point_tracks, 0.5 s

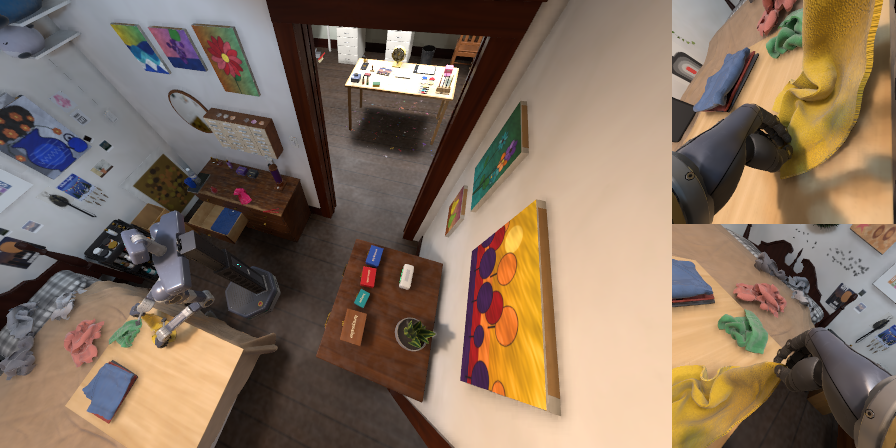R -1352 634 1569, -17 55 82, -99 -6 -16, 0, tips 19 46 122, 26 59 126, 4 54 124, -12 51 122, -28 53 109. L -1230 844 1651, 7 48 88, 93 -34 11, 4, tips 16 -41 122, 21 -58 124, 4 -60 124, -13 -61 122, -28 -63 110. Base. Camera 1782, -8 -47 -88
0: (132.1, 309.6, 1.470)
1: (143.6, 313.5, 1.571)
2: (140.3, 313.5, 1.567)
3: (0.019, 0.046, 0.122)
4: (0.026, 0.059, 0.126)
5: (0.004, 0.054, 0.124)
6: (-0.012, 0.051, 0.122)
7: (-0.028, 0.053, 0.109)
10: (155.6, 337.1, 1.546)
11: (169.8, 336.9, 1.652)
12: (166.5, 338.2, 1.649)
13: (0.016, -0.041, 0.122)
14: (0.021, -0.058, 0.124)
15: (0.004, -0.060, 0.124)
16: (-0.013, -0.061, 0.122)
17: (-0.028, -0.063, 0.110)
base: (0.000, 0.000, 0.000)

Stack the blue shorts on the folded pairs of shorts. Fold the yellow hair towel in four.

0: (132.1, 309.6, 1.470)
1: (143.6, 313.5, 1.571)
2: (140.4, 313.5, 1.567)
3: (0.020, 0.073, 0.106)
4: (0.020, 0.038, 0.117)
5: (0.005, 0.047, 0.121)
10: (155.6, 337.0, 1.546)
11: (170.6, 336.5, 1.653)
12: (165.7, 338.5, 1.649)
13: (0.015, -0.034, 0.125)
14: (0.021, -0.063, 0.126)
15: (0.004, -0.061, 0.125)
16: (-0.013, -0.060, 0.122)
17: (-0.028, -0.062, 0.109)
